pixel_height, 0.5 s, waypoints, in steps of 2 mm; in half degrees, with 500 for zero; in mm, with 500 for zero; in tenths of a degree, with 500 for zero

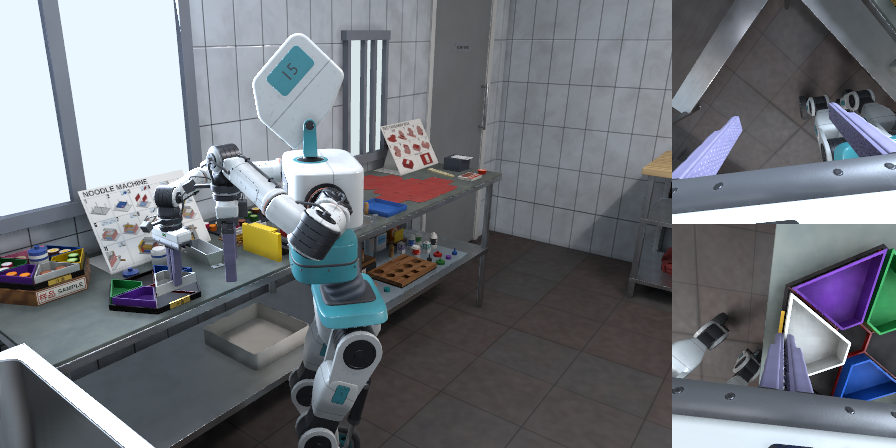R -475 689 1504, 0 100 0, -77 0 64, 3. L -251 520 1227, 0 100 0, -16 0 99, 128. Base. Camera 1626, 0 32 95, 100 0 0

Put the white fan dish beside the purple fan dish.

R177292448500500500501 L231264553 B500500500
